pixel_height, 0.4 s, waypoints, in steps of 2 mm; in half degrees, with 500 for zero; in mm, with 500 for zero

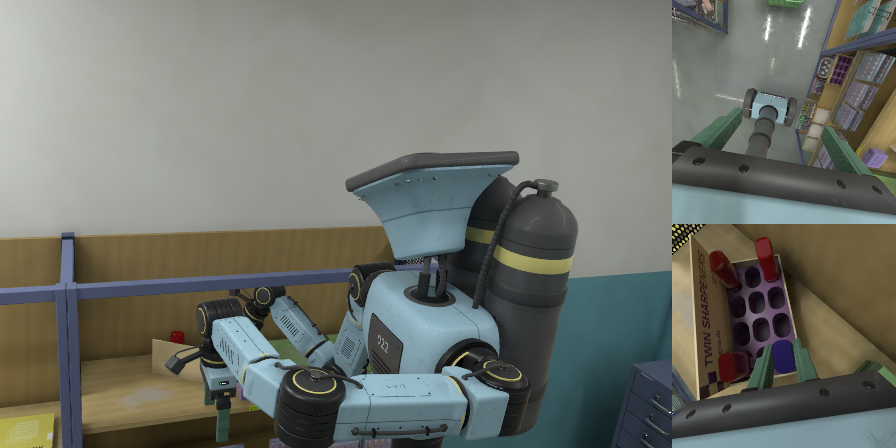R -228 893 1632, -53 84 11, 19 -1 98, 26. L -164 729 1042, 0 100 0, -37 0 93, 110. Camera 2014, 3 30 95, 100 -9 0

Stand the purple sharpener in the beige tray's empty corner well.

R228346554500500500488 L215415643
